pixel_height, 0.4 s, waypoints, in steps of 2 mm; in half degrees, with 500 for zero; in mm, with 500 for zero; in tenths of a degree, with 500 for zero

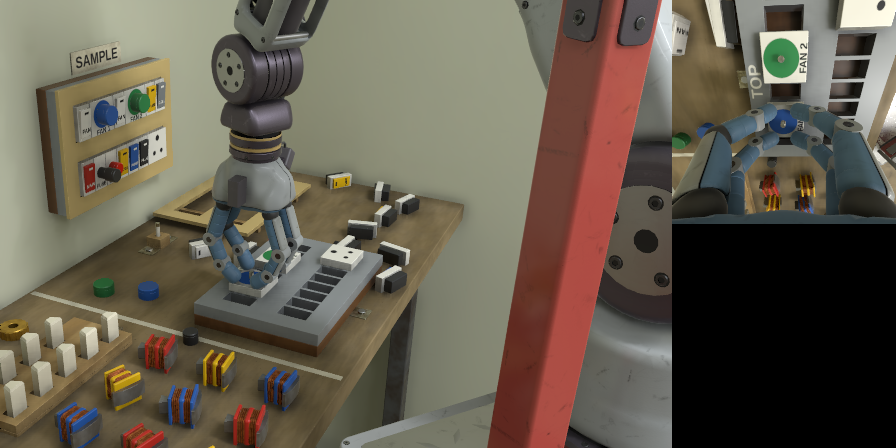R -80 432 834, -1 100 1, 93 2 -37, 14, tips 19 -15 145, 18 15 144, -18 15 144, -18 -14 144. Base. Camera 1265, 2 40 92, 100 -5 0

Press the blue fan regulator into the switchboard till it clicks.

R253278410499500499486t500515495i500480492m500479492r500520492 B500500500
